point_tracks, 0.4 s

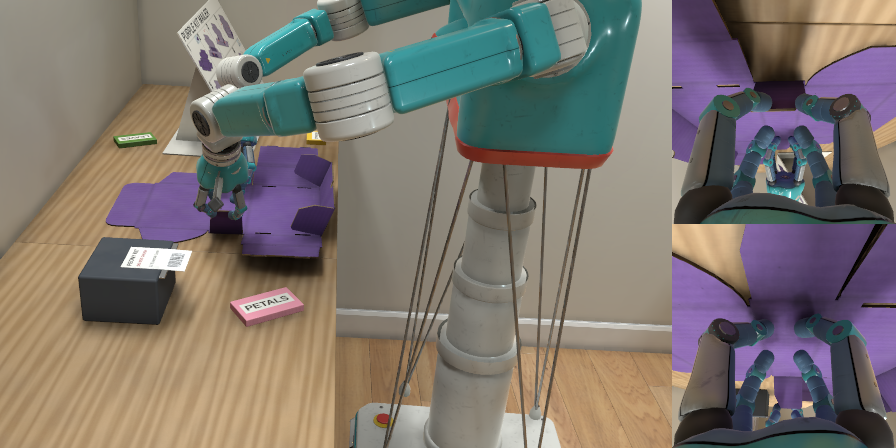R -201 -79 1501, -7 100 2, 74 6 -67, 30, tips 0 -21 123, 21 0 123, 0 22 123, -23 0 123. L -191 -33 1307, -10 61 79, -72 51 -48, 32, tips 0 23 123, 24 0 123, 0 -22 123, -23 0 123. Base. Camera 1433, 6 -89 -45
0: (235.3, 120.6, 1.498)
1: (223.1, 182.0, 1.517)
2: (239.8, 182.7, 1.484)
3: (0.000, -0.021, 0.123)
4: (0.021, 0.000, 0.123)
5: (0.000, 0.022, 0.123)
6: (-0.023, 0.000, 0.123)
10: (220.8, 155.4, 1.213)
11: (210.2, 211.0, 1.295)
12: (234.1, 195.9, 1.320)
13: (0.000, 0.023, 0.123)
14: (0.024, 0.000, 0.123)
15: (0.000, -0.022, 0.123)
16: (-0.023, 0.000, 0.123)
base: (0.000, 0.000, 0.000)

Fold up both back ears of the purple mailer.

0: (235.4, 122.9, 1.501)
1: (222.6, 184.2, 1.521)
2: (241.1, 184.9, 1.484)
3: (0.000, -0.027, 0.125)
4: (0.027, 0.000, 0.125)
5: (0.000, 0.023, 0.123)
6: (-0.022, 0.000, 0.123)
10: (224.3, 151.9, 1.264)
11: (213.9, 205.6, 1.346)
12: (236.8, 191.1, 1.371)
13: (0.000, 0.023, 0.124)
14: (0.021, 0.000, 0.123)
16: (-0.023, 0.000, 0.124)
